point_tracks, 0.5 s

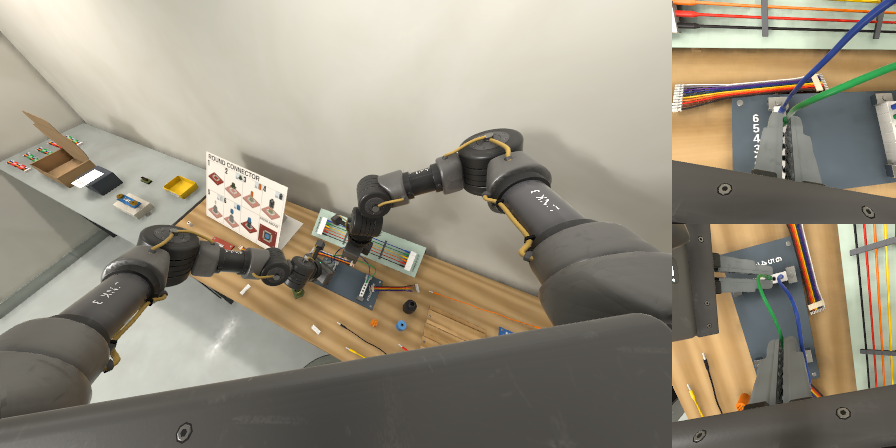R 49 107 745, -13 54 83, 43 -72 54, 2. L -21 152 831, 42 6 91, 76 53 -38, 5. Base. Camera 830, 0 -59 -80
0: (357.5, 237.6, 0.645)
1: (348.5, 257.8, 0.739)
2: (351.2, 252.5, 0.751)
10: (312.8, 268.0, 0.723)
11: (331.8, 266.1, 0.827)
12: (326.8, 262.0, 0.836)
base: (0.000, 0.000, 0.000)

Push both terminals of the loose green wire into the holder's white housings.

0: (357.5, 237.7, 0.645)
1: (348.7, 257.6, 0.739)
2: (351.1, 252.7, 0.750)
10: (314.0, 268.6, 0.732)
11: (332.1, 266.2, 0.837)
12: (328.1, 263.0, 0.845)
